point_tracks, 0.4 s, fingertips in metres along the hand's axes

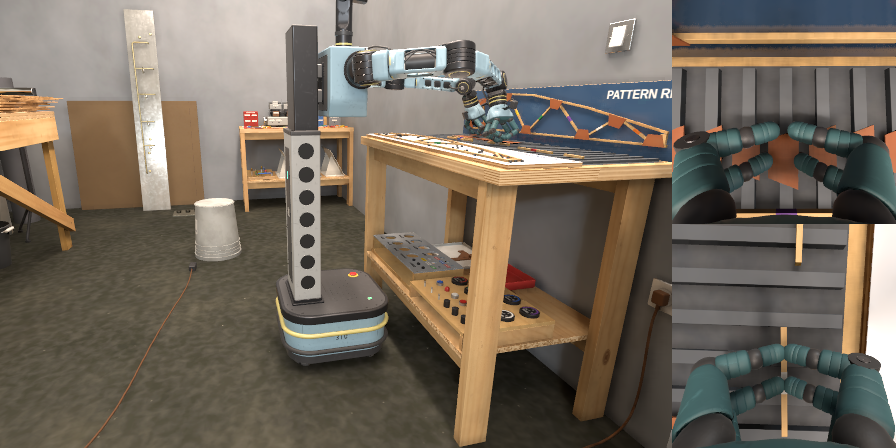R 586 -282 1450, 9 99 -5, -96 8 -27, 0, tips 19 -6 109, 19 7 109, -19 7 109, -19 -7 109. L 622 -384 1772, 41 85 35, 23 28 -93, 6, tips 19 11 106, 19 -12 106, -19 -19 109, -19 18 109. Base. Camera 998, 0 -96 -28
0: (497.8, 109.2, 1.456)
1: (504.0, 142.6, 1.453)
2: (499.2, 142.8, 1.447)
3 thumb: (0.019, -0.006, 0.109)
4 index: (0.019, 0.007, 0.109)
5 middle: (-0.019, 0.007, 0.109)
6 ring: (-0.019, -0.007, 0.109)
10: (471.8, 107.3, 1.731)
11: (481.5, 133.8, 1.760)
12: (478.2, 133.4, 1.784)
13 thumb: (0.019, 0.011, 0.106)
14 index: (0.019, -0.012, 0.106)
15 middle: (-0.019, -0.019, 0.109)
16 ring: (-0.019, 0.018, 0.109)
base: (0.000, 0.000, 0.000)

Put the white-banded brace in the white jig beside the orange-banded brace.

0: (495.6, 102.7, 1.421)
1: (502.5, 136.9, 1.419)
2: (497.8, 137.0, 1.412)
3 thumb: (0.019, -0.005, 0.108)
4 index: (0.019, 0.004, 0.107)
5 middle: (-0.019, 0.003, 0.107)
6 ring: (-0.019, -0.003, 0.107)
10: (460.0, 102.9, 1.686)
11: (470.8, 130.4, 1.700)
12: (469.5, 130.0, 1.724)
13 thumb: (0.019, 0.010, 0.106)
14 index: (0.019, -0.011, 0.105)
15 middle: (-0.019, -0.011, 0.104)
16 ring: (-0.019, 0.011, 0.105)
